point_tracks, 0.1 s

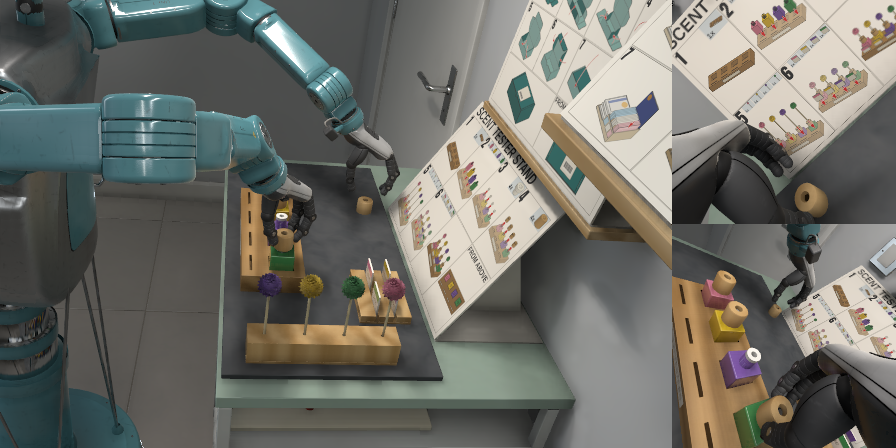R -88 19 1132, -14 85 51, 75 -25 61, 24, tips 15 28 124, 24 67 125, 6 67 125. L 67 -78 1392, -13 84 52, -98 -5 -17, 51, tips 15 -14 124, 24 -80 125, 7 -80 125. Base. Camera 715, 13 -85 -52
0: (289.8, 170.9, 1.071)
1: (271.9, 237.7, 1.118)
2: (292.8, 230.9, 1.146)
3: (0.015, 0.028, 0.124)
4: (0.024, 0.067, 0.125)
5: (0.006, 0.067, 0.125)
10: (376.7, 132.5, 1.330)
11: (350.4, 184.3, 1.387)
12: (383.9, 186.4, 1.398)
13: (0.015, -0.014, 0.124)
14: (0.024, -0.080, 0.125)
15: (0.007, -0.080, 0.125)
base: (0.000, 0.000, 0.000)

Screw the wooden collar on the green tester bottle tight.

0: (291.3, 171.7, 1.071)
1: (275.2, 235.1, 1.128)
2: (292.2, 234.5, 1.137)
3: (0.016, 0.040, 0.121)
4: (0.023, 0.062, 0.124)
5: (0.006, 0.061, 0.123)
10: (376.9, 132.5, 1.330)
11: (350.6, 184.4, 1.387)
12: (384.0, 186.5, 1.399)
15: (0.006, -0.080, 0.125)
